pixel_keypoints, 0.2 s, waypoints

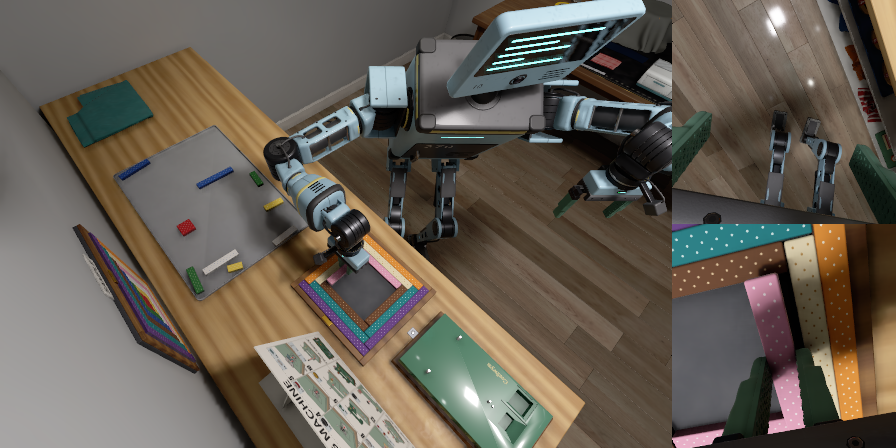R 29 121 986, -2 53 85, -68 -63 37, 21. L 577 -28 808, -3 53 85, -100 0 -3, 110. Base. Camera 948, 3 -53 -85

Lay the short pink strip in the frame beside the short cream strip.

R513535502515570503507559500 L782431500 B500501500
